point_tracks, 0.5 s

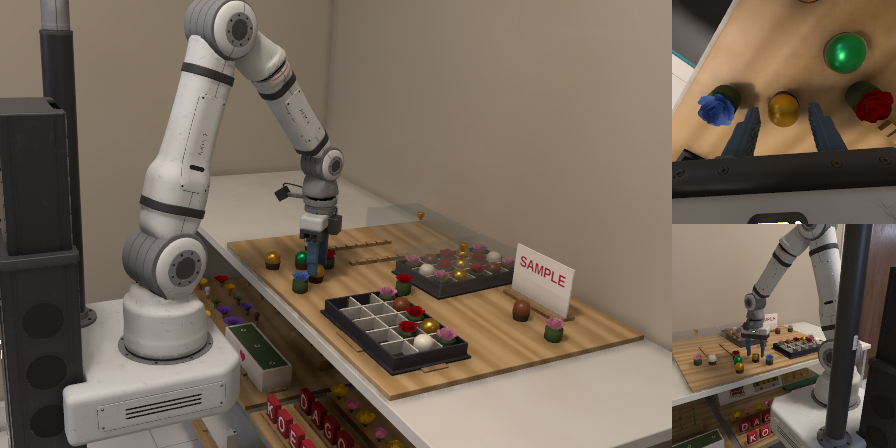R -40 87 1570, -6 95 32, 30 -29 91, 50. Base. Camera 1404, 6 -95 -31
0: (318.8, 209.9, 1.532)
1: (310.6, 269.6, 1.538)
2: (321.1, 258.5, 1.602)
base: (0.000, 0.000, 0.000)

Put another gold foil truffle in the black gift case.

0: (318.8, 210.0, 1.532)
1: (312.3, 268.0, 1.548)
2: (319.6, 260.2, 1.592)
